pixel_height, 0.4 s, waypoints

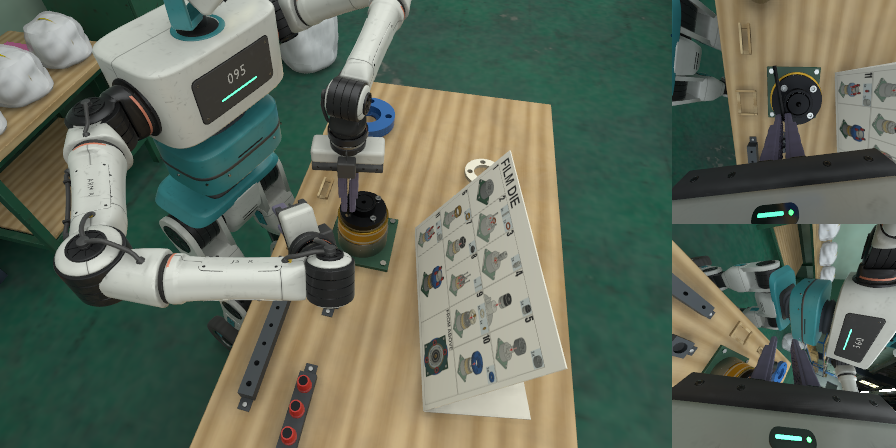R -112 591 474, -36 50 79, -21 -86 45, 26. L 9 664 567, 0 100 1, 100 0 -9, 5. Base. Camera 824, -2 79 61, 100 3 0

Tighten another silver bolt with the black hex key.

R282217232 L347203159500609501495 B500500500
